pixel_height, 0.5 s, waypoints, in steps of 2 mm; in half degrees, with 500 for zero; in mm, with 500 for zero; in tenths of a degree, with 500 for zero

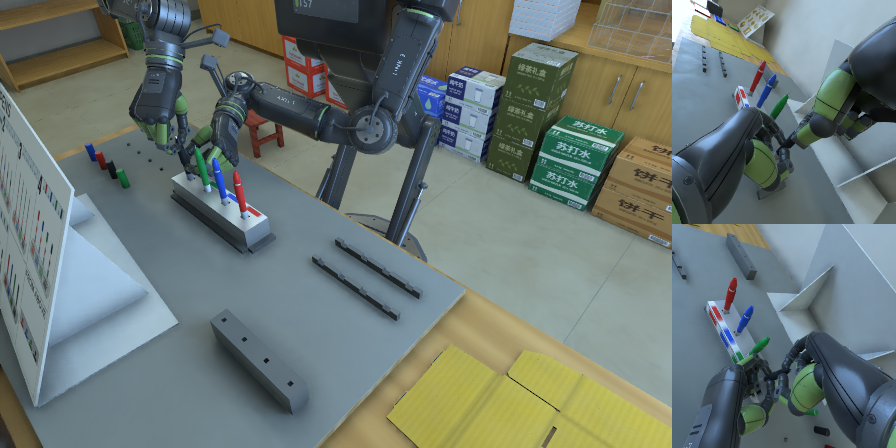R -297 420 692, 2 100 2, -22 2 -98, 1, tips 17 35 106, 19 56 109, 7 45 62, -11 43 56, -22 41 51. L -298 463 690, -74 39 -55, -60 0 80, 0, tips 18 -37 106, 19 -57 109, 7 -45 62, -11 -43 56, -22 -42 51. Base. Camera 1361, -2 66 75, 100 3 0

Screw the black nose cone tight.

R178149470500500500509t500495500i499507499m500499506r500499505l501498505 L183169449500500500500t503475480i506526477m500500500r500500500l501501500 B500500500
